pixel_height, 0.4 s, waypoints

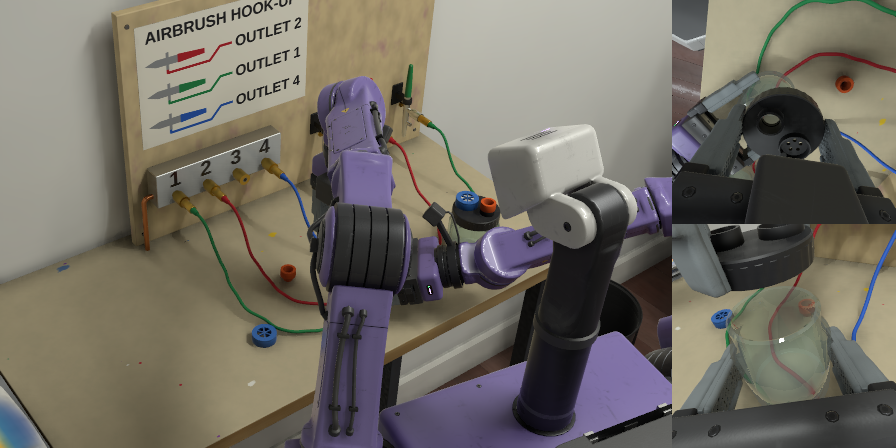R 83 981 1155, -95 30 8, 8 0 100, 79. L 55 897 1154, 0 100 0, -71 0 70, 74. Base. Camera 1023, 3 61 80, 100 -5 0

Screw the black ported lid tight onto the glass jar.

R358279041500500500490 L359247102501496499490 B500500500
